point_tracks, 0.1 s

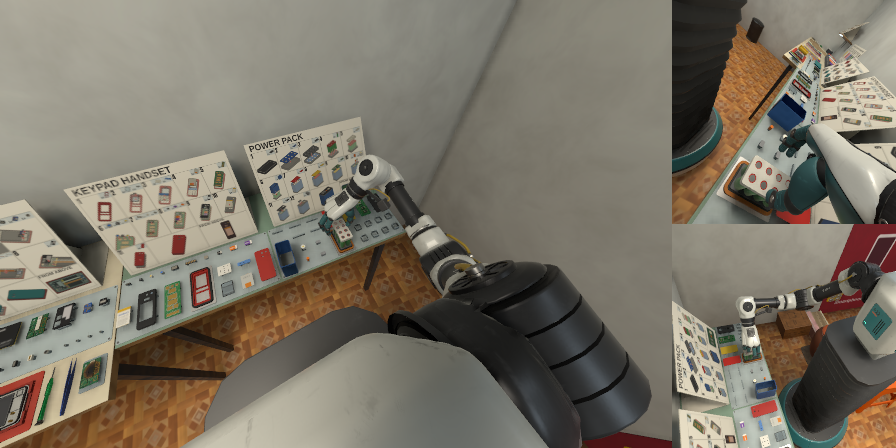R 7 9 736, -2 57 82, -92 32 -25, 56, tips 15 11 125, 24 82 126, 6 82 126, -10 41 63, -22 39 56. Base. Head -29 54. Camera 1506, 0 -57 -82
0: (338.4, 202.3, 0.637)
1: (347.5, 222.2, 0.745)
2: (326.4, 229.6, 0.727)
3: (0.015, 0.011, 0.125)
4: (0.024, 0.082, 0.126)
5: (0.006, 0.082, 0.126)
6: (-0.010, 0.041, 0.063)
7: (-0.022, 0.039, 0.056)
base: (0.000, 0.000, 0.000)
head: (-0.500, 0.950)

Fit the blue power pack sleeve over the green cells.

0: (323.9, 208.1, 0.622)
1: (334.7, 227.4, 0.731)
2: (312.7, 234.8, 0.712)
5: (0.006, 0.083, 0.126)
6: (-0.010, 0.041, 0.064)
7: (-0.021, 0.039, 0.058)
head: (-0.498, 0.951)
